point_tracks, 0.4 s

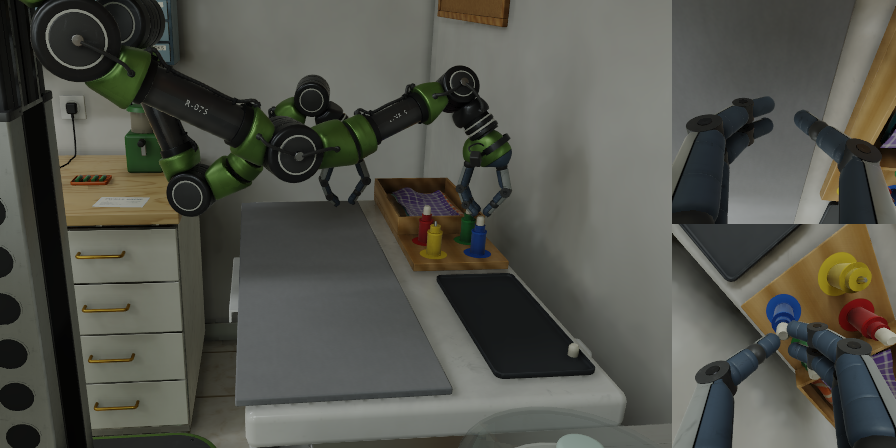R 284 -32 1286, -2 94 34, -92 -15 36, 6, tips 0 -12 145, 12 11 147, -12 11 146. L 17 -57 1445, -2 94 34, 99 -3 13, 19, tips 0 18 145, 12 -17 146, -12 -17 146. Base. Camera 513, 2 -94 -34
0: (486.3, 146.6, 1.245)
1: (487.1, 207.7, 1.281)
2: (473.8, 205.8, 1.290)
3: (0.000, -0.012, 0.145)
4: (0.012, 0.011, 0.147)
5: (-0.012, 0.011, 0.146)
10: (344.1, 143.2, 1.404)
11: (351.4, 196.7, 1.447)
12: (334.0, 197.0, 1.442)
13: (0.000, 0.018, 0.145)
14: (0.012, -0.017, 0.146)
15: (-0.012, -0.017, 0.146)
base: (0.000, 0.000, 0.000)

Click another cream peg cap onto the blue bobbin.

0: (487.0, 150.8, 1.247)
1: (490.3, 212.1, 1.281)
2: (471.9, 209.5, 1.294)
3: (0.000, -0.017, 0.145)
4: (0.012, 0.016, 0.146)
5: (-0.012, 0.016, 0.146)
10: (344.2, 143.5, 1.404)
11: (351.7, 196.9, 1.448)
12: (334.0, 197.3, 1.443)
